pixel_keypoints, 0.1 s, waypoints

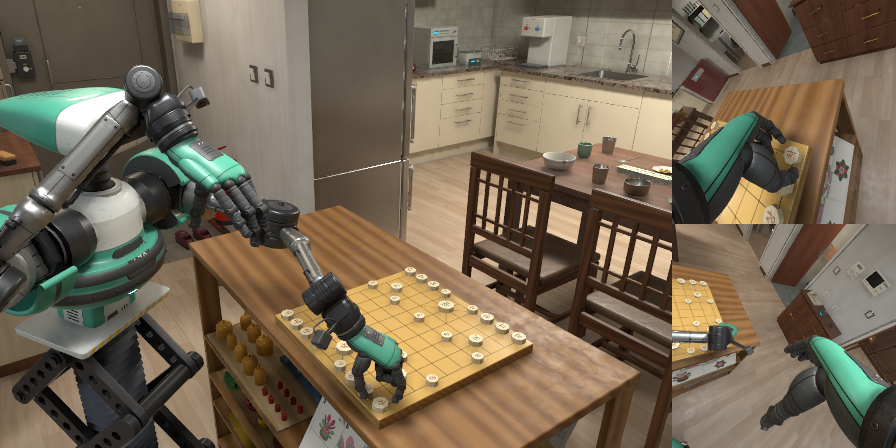R -158 5 808, 2 92 40, 93 13 -34, 96, tips 15 -12 123, 21 106 124, 4 106 125, -13 107 122, -28 104 102. L 81 316 1018, 1 92 39, -98 -7 20, 26, tips 15 -19 124, 15 -76 125, 6 -44 66, -10 -42 58, -21 -40 53. Base. Camera 751, -2 -92 -40

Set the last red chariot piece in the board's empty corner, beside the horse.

R384384501359494501427510501 L531648501516727501544732500t500501500i500498500m500500506r500501505l500501503 B500500500
